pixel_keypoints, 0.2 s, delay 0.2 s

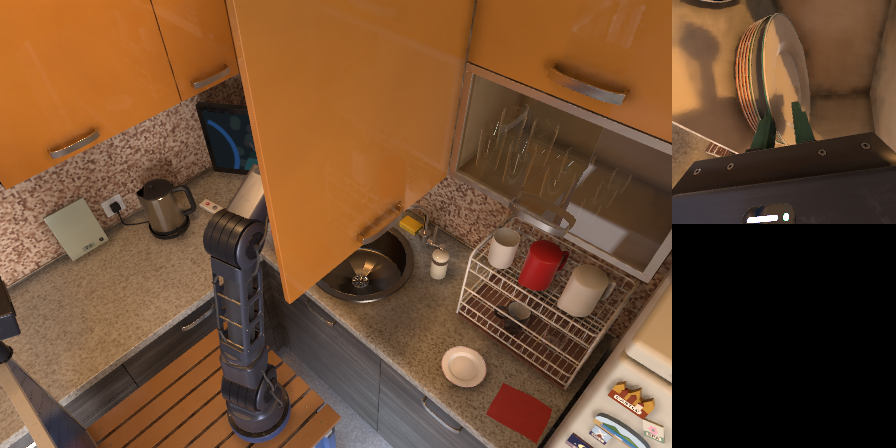R 198 -341 1506, 84 -1 54, 36 -74 -57, 22. Camera 1555, -4 -68 -73

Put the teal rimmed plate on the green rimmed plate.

R538307491563334498569321504
